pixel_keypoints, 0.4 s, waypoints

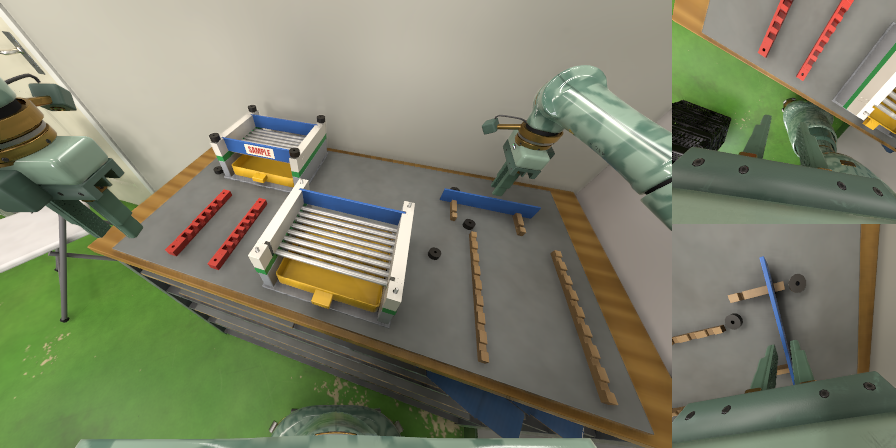R 399 -91 550, 0 63 78, 31 -74 59, 20. L -301 4 303, 0 64 77, 100 1 -1, 36. Base. Head 0 50. Camera 455, 0 -64 -77

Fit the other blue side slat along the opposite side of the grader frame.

R680403568 L182384501 B500500500
